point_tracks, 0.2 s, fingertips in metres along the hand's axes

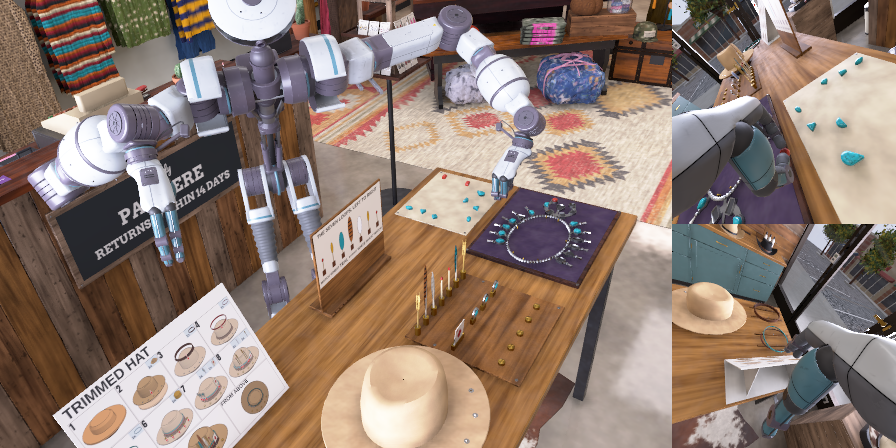R -349 27 1231, 10 82 56, 27 52 -81, 119, tips 21 -14 152, 30 130 154, 6 130 155. L 540 -87 1858, 9 82 56, 60 -49 63, 2, tips 24 -41 133, 27 -71 136, 9 -55 84. Base. Camera 1067, -10 -82 -56
0: (157.3, 187.9, 1.164)
1: (171.2, 219.1, 1.287)
2: (174.0, 254.0, 1.175)
3 thumb: (0.021, -0.014, 0.152)
4 index: (0.030, 0.130, 0.154)
5 middle: (0.006, 0.130, 0.155)
10: (504.4, 163.4, 1.790)
11: (503.0, 194.5, 1.865)
12: (500.2, 197.6, 1.851)
13 thumb: (0.024, -0.041, 0.133)
14 index: (0.027, -0.071, 0.136)
15 middle: (0.009, -0.055, 0.084)
base: (0.000, 0.000, 0.000)

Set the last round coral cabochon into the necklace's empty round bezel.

0: (157.6, 187.9, 1.164)
1: (171.4, 219.1, 1.287)
2: (174.2, 254.0, 1.175)
10: (526.1, 163.4, 1.779)
11: (523.4, 194.7, 1.853)
12: (523.0, 198.0, 1.838)
13 thumb: (0.024, -0.043, 0.132)
14 index: (0.027, -0.068, 0.134)
